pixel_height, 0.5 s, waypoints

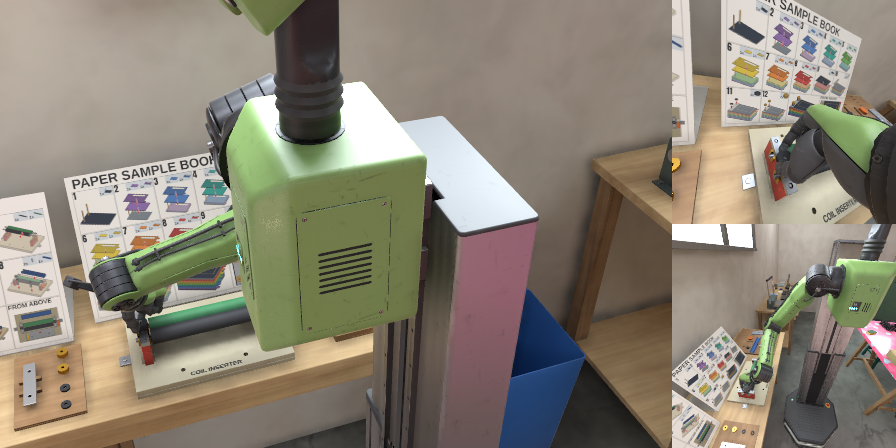R -383 959 1032, -19 98 6, 31 0 95, 6, tips 12 32 123, 17 62 125, 7 45 62, -10 44 55. Base. Camera 1052, -1 58 81, 100 1 0

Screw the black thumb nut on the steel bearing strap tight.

R140320093500501500503t500497500i500503500m500500500r500500500 B500500500
